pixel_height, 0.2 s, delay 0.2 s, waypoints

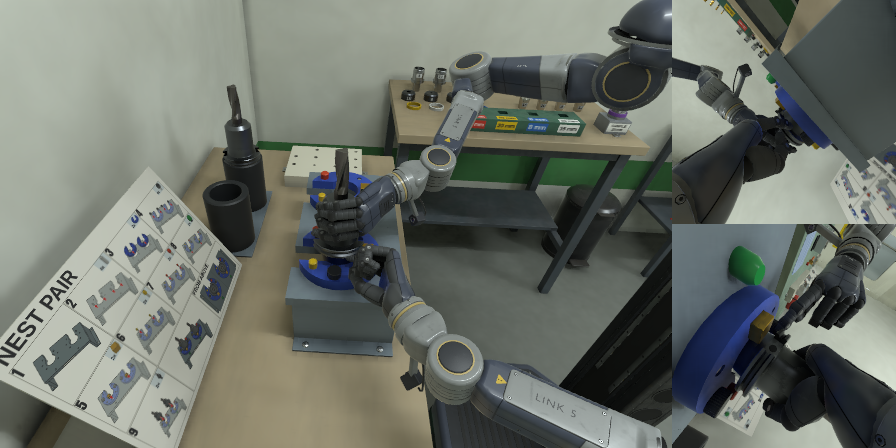R -13 434 538, -96 21 16, -16 5 -99, 32, tips 25 19 123, 23 77 126, 5 55 120, -14 52 115, -27 63 109. L 18 449 434, -91 -4 41, -41 -5 -91, 0, tips 32 -78 94, 46 -106 120, 5 -41 64, -10 -38 59, -22 -37 55. Base. Camera 656, 2 64 77, 100 -3 0

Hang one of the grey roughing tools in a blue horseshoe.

R322220218495495494486t492532491i499485499m500491495r502492495l501501500 L341265204505496498500t500500500i465506503m500501501r500500500l500500500 B499500500
